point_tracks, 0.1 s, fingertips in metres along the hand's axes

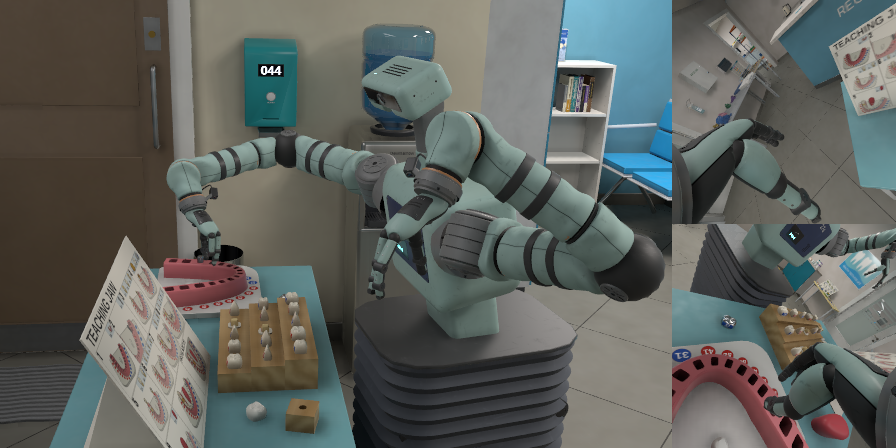R -293 80 1715, -3 95 32, 60 27 -76, 15, tips 12 20 105, 13 59 105, 5 36 62. L 85 72 981, -3 95 32, 68 -21 70, 81, tips 13 10 103, 18 -89 104, 3 -90 105. Base. Camera 736, 3 -95 -32
0: (207.7, 208.0, 1.677)
1: (205.6, 254.9, 1.728)
2: (212.6, 259.5, 1.702)
3 thumb: (0.012, 0.020, 0.105)
4 index: (0.013, 0.059, 0.105)
5 middle: (0.005, 0.036, 0.062)
10: (404.0, 190.5, 0.942)
11: (421.3, 267.5, 1.016)
12: (374.1, 287.5, 0.946)
13 thumb: (0.013, 0.010, 0.103)
14 index: (0.018, -0.089, 0.104)
15 middle: (0.003, -0.090, 0.105)
base: (0.000, 0.000, 0.000)

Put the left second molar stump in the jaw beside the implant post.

0: (213.1, 214.8, 1.626)
1: (209.2, 263.3, 1.675)
2: (219.6, 267.2, 1.654)
3 thumb: (0.013, 0.020, 0.105)
4 index: (0.012, 0.058, 0.105)
5 middle: (0.005, 0.037, 0.062)
10: (404.7, 190.5, 0.942)
11: (421.9, 267.4, 1.016)
12: (374.6, 287.4, 0.946)
